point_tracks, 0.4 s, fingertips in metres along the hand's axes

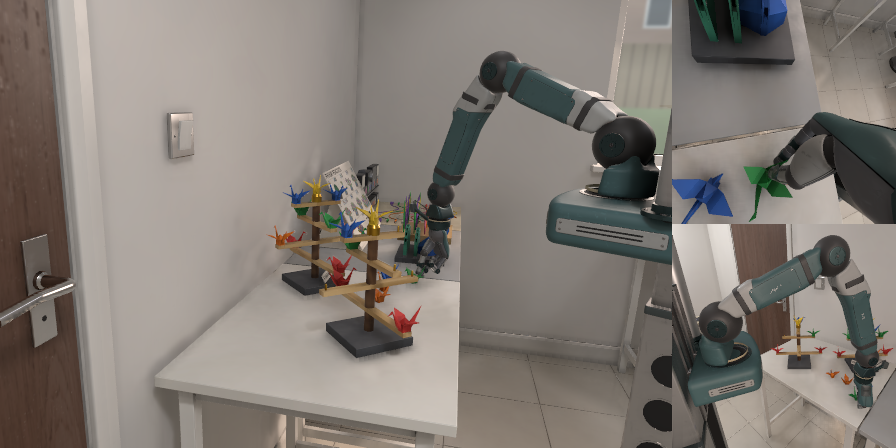R 251 140 1491, -56 82 -8, 70 52 48, 0, tips 15 34 125, 17 51 125, 6 44 71. Base. Camera 506, 3 -97 -23
0: (444.0, 237.2, 1.500)
1: (419.3, 269.7, 1.486)
2: (423.5, 273.0, 1.496)
3 thumb: (0.015, 0.034, 0.125)
4 index: (0.017, 0.051, 0.125)
5 middle: (0.006, 0.044, 0.071)
base: (0.000, 0.000, 0.000)

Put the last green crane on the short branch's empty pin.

0: (452.4, 215.4, 1.455)
1: (426.4, 248.4, 1.443)
2: (430.8, 252.0, 1.453)
3 thumb: (0.016, 0.041, 0.124)
4 index: (0.017, 0.049, 0.125)
5 middle: (0.006, 0.044, 0.070)
